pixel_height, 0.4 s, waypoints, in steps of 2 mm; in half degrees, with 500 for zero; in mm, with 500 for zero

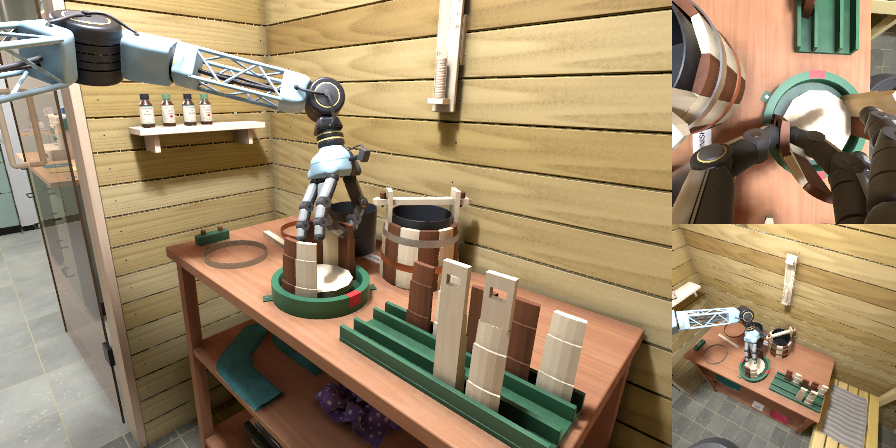R 19 276 828, 16 94 -31, -76 -8 -64, 5, tips 0 -16 175, 30 94 177, 0 12 177, -30 97 176. Camera 1191, 0 31 95, 100 0 0

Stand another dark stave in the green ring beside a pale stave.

R344226457500500500505t500496500i500500500m500503500r500500500
